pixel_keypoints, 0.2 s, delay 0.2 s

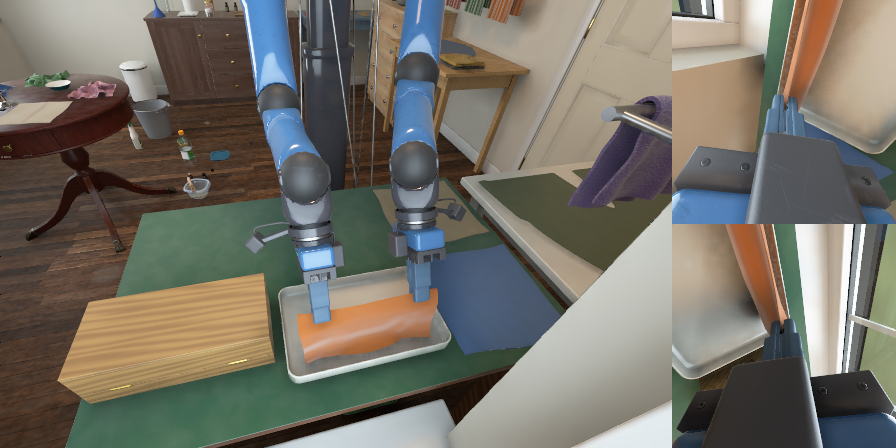R -25 147 508, 10 97 21, 23 19 -96, 2. L 147 121 543, 10 97 22, -23 -19 95, 3. Base. Camera 569, 3 -74 -67

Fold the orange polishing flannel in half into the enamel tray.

R473517559480614544482621555 L570496556571586551578594544 B500500500
